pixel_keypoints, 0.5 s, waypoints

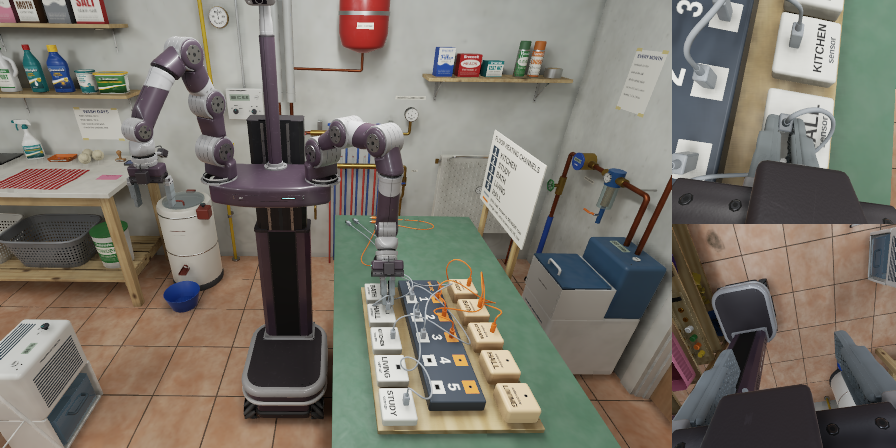R -560 -67 1156, -1 88 48, -100 -1 -1, 94. L 157 234 1133, 0 99 -15, -100 0 -1, 12. Base. Camera 823, 1 -88 -48

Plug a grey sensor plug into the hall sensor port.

R311411500 L549559507547618506554618505
